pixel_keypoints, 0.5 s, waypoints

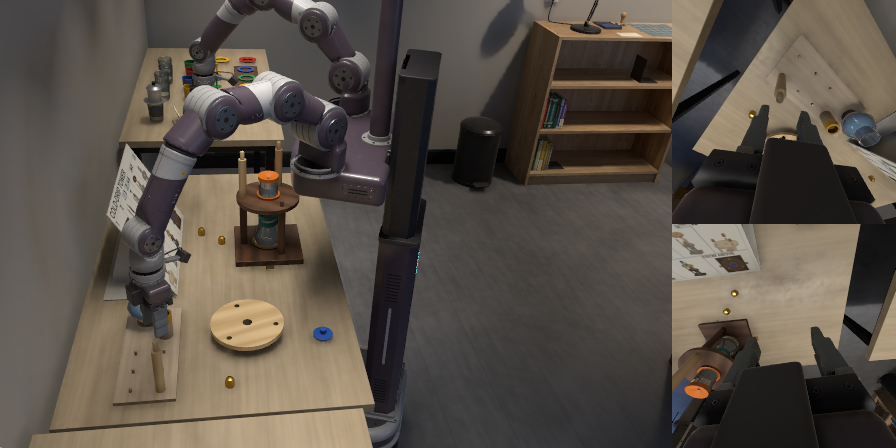R -401 -321 1999, -5 85 53, -23 -52 82, 74. L -382 212 1361, -5 84 53, -64 -43 63, 42. Base. Camera 1103, 6 -85 -52

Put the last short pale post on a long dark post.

R369289501372354500370336500 L312586496311643495325666495 B500500500
